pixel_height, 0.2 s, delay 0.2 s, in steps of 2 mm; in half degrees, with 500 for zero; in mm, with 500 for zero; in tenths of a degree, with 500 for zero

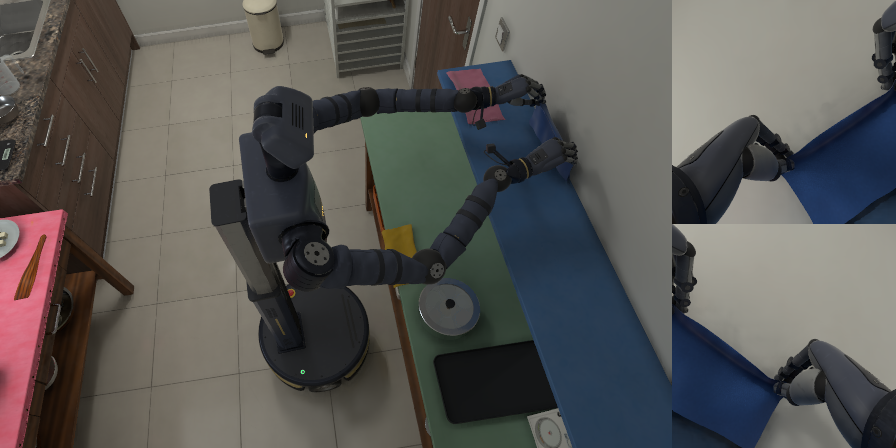R 587 1037 814, 84 47 25, 44 -88 17, 0, tips 15 39 125, 21 53 126, 4 53 127, -13 47 122, -27 49 109. L 556 1036 1015, 88 47 1, -47 88 3, 0, tips 15 -38 126, 21 -53 126, 4 -52 126, -13 -47 122, -28 -49 109. Base. Camera 2378, -5 86 50, 100 6 0

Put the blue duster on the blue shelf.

R559156664t502521492i499487495m501493497r500500500l500500500 L532104664t502477492i499513495m500506497r500500500 B500500500
